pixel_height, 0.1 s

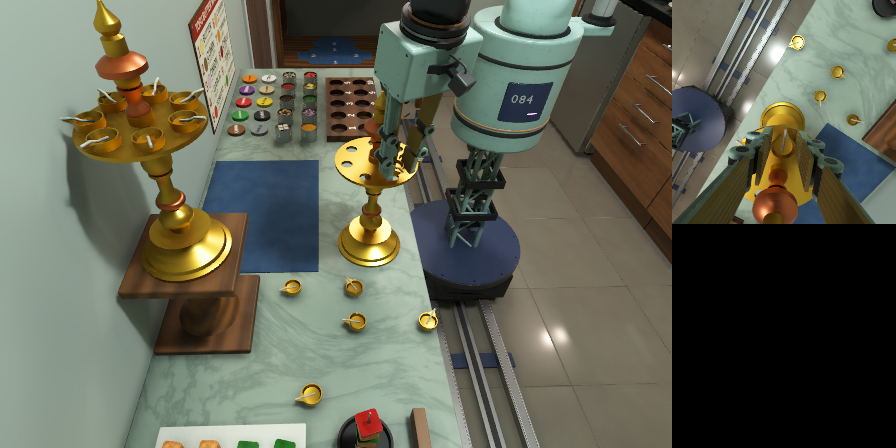R 116 440 607, -6 99 13, -89 0 -45, 34. Camera 726, 1 70 71, 100 -1 0

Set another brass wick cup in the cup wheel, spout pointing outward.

R398161286500500500466
